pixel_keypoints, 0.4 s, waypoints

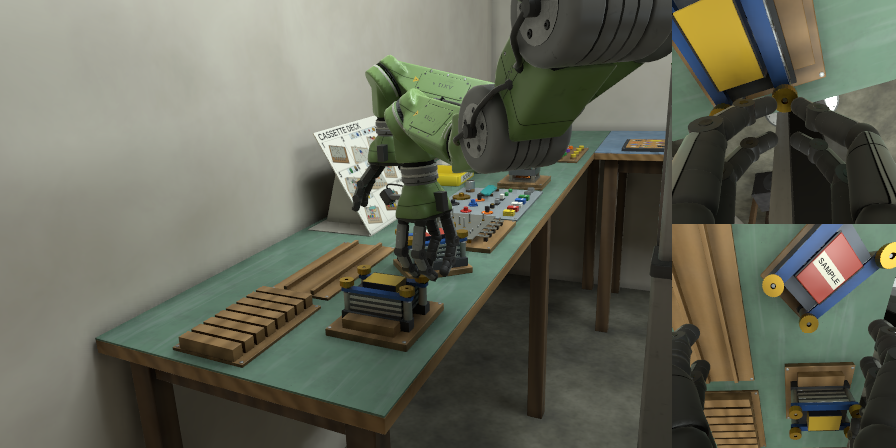R 120 -35 1206, 7 96 28, 86 8 -50, 126, tips 18 -80 143, 18 80 143, -18 80 143, -18 -80 143. L 158 76 996, 14 97 21, 76 -24 61, 11, tips 18 13 146, 18 -14 146, -18 -13 147, -18 14 146. Base. Camera 464, -7 -96 -28

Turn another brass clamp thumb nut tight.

R555386500526470500591477500t500500500i500500500m500499500r500500501 L585462500597562500588568502t501498500i500501499m500507500r500492500 B500500500
